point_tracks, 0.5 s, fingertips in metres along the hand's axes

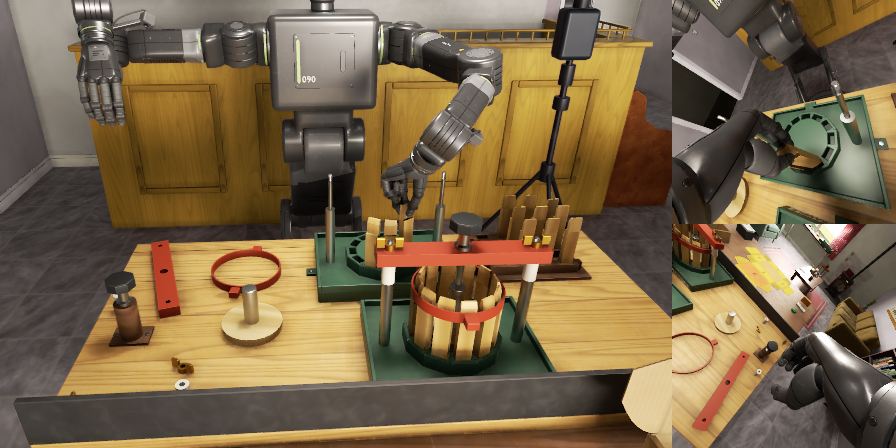R -438 -217 1051, 0 88 47, 32 44 -84, 30, tips 15 24 124, 21 69 125, 4 69 125, -12 70 122, -28 72 109. L 149 -32 1115, -1 88 47, 56 40 -73, 4, tips 15 -37 124, 24 -55 125, 7 -55 126, -10 -42 56, -22 -42 51. Base. Camera 674, 0 -89 -46
0: (104.5, 52.9, 0.995)
1: (116.9, 111.6, 1.072)
2: (116.2, 118.3, 1.030)
3 thumb: (0.015, 0.024, 0.124)
4 index: (0.021, 0.069, 0.125)
5 middle: (0.004, 0.069, 0.125)
6 ring: (-0.012, 0.070, 0.122)
7 little: (-0.028, 0.072, 0.109)
10: (409.3, 155.0, 1.058)
11: (408.7, 210.1, 1.107)
12: (401.4, 206.0, 1.124)
13 thumb: (0.015, -0.037, 0.124)
14 index: (0.024, -0.055, 0.125)
15 middle: (0.007, -0.055, 0.126)
16 ring: (-0.010, -0.042, 0.056)
17 little: (-0.022, -0.042, 0.051)
base: (0.000, 0.000, 0.000)

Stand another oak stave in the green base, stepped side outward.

0: (104.3, 53.0, 0.995)
1: (116.8, 111.7, 1.072)
2: (116.0, 118.3, 1.030)
4 index: (0.021, 0.069, 0.126)
7 little: (-0.027, 0.072, 0.109)
10: (410.6, 156.6, 1.066)
11: (408.8, 211.8, 1.111)
12: (403.0, 208.3, 1.126)
13 thumb: (0.017, -0.052, 0.119)
14 index: (0.022, -0.049, 0.123)
15 middle: (0.005, -0.047, 0.122)
16 ring: (-0.010, -0.043, 0.056)
